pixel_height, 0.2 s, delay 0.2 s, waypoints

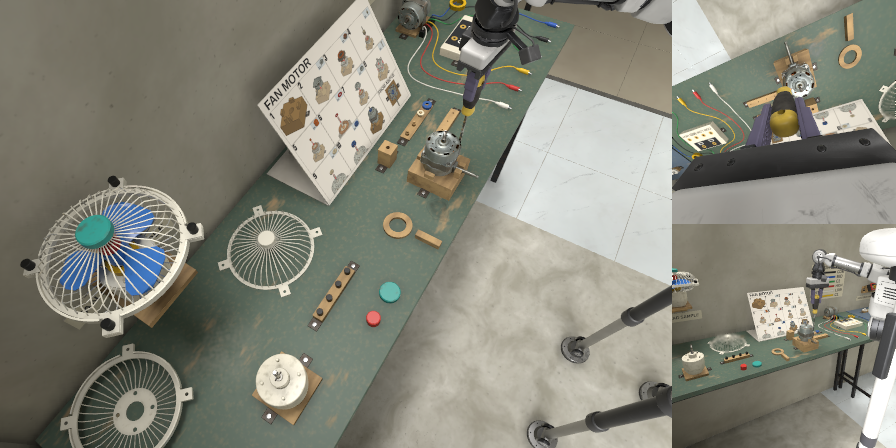R 233 639 665, -1 100 1, -64 0 -77, 31. Base. Camera 913, -5 87 50, 100 6 0

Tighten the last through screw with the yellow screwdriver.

R473089270500446499490 B500500500
